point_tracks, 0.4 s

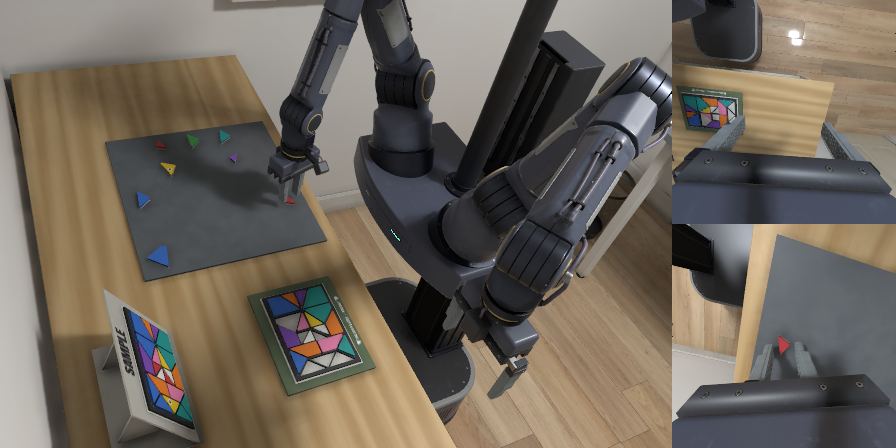R -107 -72 1395, -16 68 71, -71 42 -56, 30. L 200 191 884, -16 68 71, 42 70 -57, 110. Base. Camera 1000, 16 -68 -71
0: (294.5, 151.8, 1.309)
1: (296.6, 187.6, 1.409)
2: (280.3, 196.1, 1.380)
10: (501.5, 306.3, 0.798)
11: (497.8, 392.7, 0.846)
12: (448.4, 319.0, 0.921)
base: (0.000, 0.000, 0.000)

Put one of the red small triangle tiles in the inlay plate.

0: (293.6, 155.6, 1.319)
1: (295.9, 190.8, 1.419)
2: (279.6, 199.2, 1.391)
10: (501.5, 306.2, 0.798)
11: (497.8, 392.6, 0.846)
12: (448.4, 318.9, 0.921)
base: (0.000, 0.000, 0.001)
